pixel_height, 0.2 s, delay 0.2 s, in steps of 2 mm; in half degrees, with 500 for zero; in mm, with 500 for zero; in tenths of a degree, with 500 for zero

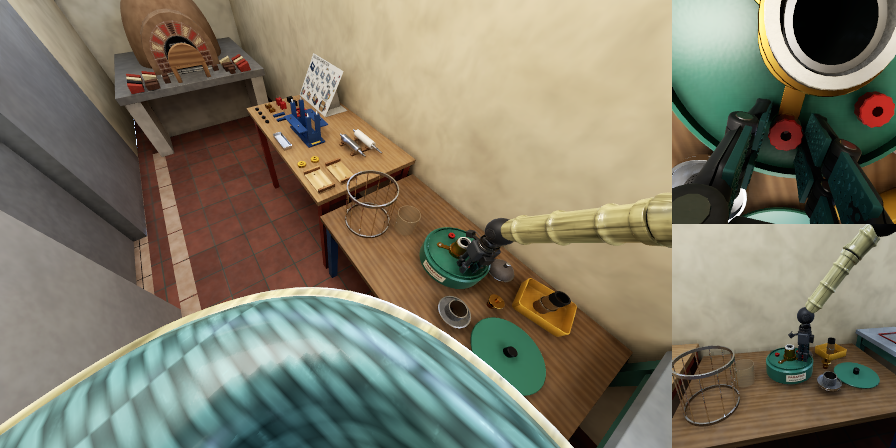R 520 806 408, 0 100 0, 100 0 2, 33. Base. Camera 1620, 0 79 61, 100 0 0

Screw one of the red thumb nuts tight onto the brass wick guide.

R468264407501401501500 B500500500
